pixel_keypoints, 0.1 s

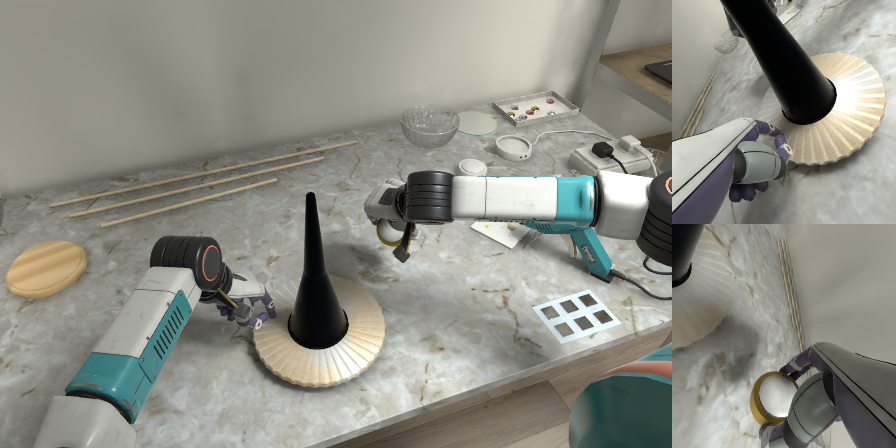R 110 3 939, 32 38 87, -78 -42 47, 64, tips 15 7 122, 24 87 123, 6 85 123, -8 28 65, -17 31 56. L -155 181 830, -12 86 50, -50 38 -78, 0, tips 33 -78 94, 28 -110 116, 5 -29 74, -8 -26 69, -19 -29 64. Camera 740, -1 -74 -67

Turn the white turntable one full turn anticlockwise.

R541461501572512504542489497t501522497i499490501m500488498r500500499l500500501 L408599471403694467411680474t500500500i501501500m500500500r500500500l501500501
